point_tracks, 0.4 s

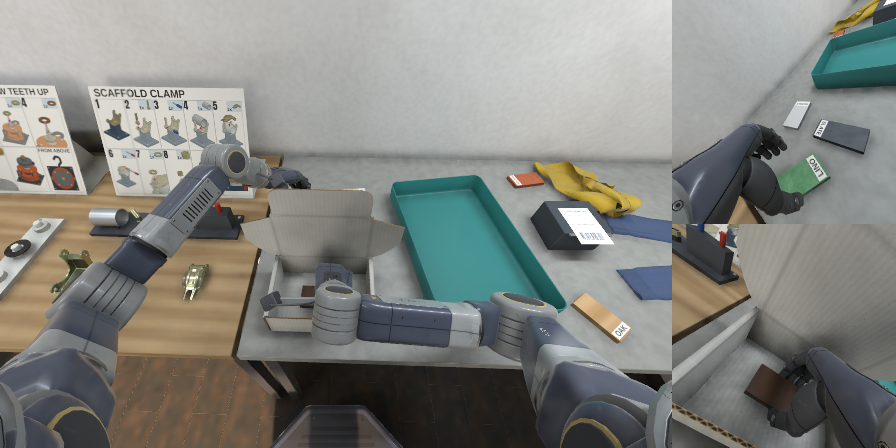R -30 163 634, -9 61 79, 3 -79 61, 45, tips 16 18 124, 21 77 125, 4 78 125, -13 77 122, -28 74 109. L -103 -52 743, 17 67 72, -57 66 -49, 64, tips 15 -8 125, 21 -86 125, 4 -86 125, -12 -87 122, -27 -89 109. Base. Head 0 50. Camera 612, 0 -64 -77
0: (325.0, 269.9, 0.539)
1: (321.0, 309.3, 0.614)
2: (322.7, 282.0, 0.653)
3: (0.016, 0.018, 0.124)
4: (0.021, 0.077, 0.125)
5: (0.004, 0.078, 0.125)
6: (-0.013, 0.077, 0.122)
7: (-0.028, 0.074, 0.109)
10: (282.0, 165.9, 0.657)
11: (285.4, 213.5, 0.722)
12: (305.7, 193.6, 0.763)
13: (0.015, -0.008, 0.125)
14: (0.021, -0.086, 0.125)
15: (0.004, -0.086, 0.125)
16: (-0.012, -0.087, 0.122)
17: (-0.027, -0.089, 0.109)
base: (0.000, 0.000, 0.000)
head: (-0.001, 0.879)

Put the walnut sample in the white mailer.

0: (325.3, 270.2, 0.539)
1: (321.2, 311.1, 0.612)
2: (323.0, 280.8, 0.656)
3: (0.016, 0.013, 0.124)
4: (0.021, 0.081, 0.126)
5: (0.004, 0.081, 0.125)
6: (-0.013, 0.082, 0.122)
7: (-0.028, 0.078, 0.109)
10: (282.1, 165.9, 0.657)
11: (285.4, 213.5, 0.722)
12: (305.7, 193.6, 0.763)
15: (0.004, -0.087, 0.125)
17: (-0.028, -0.089, 0.109)
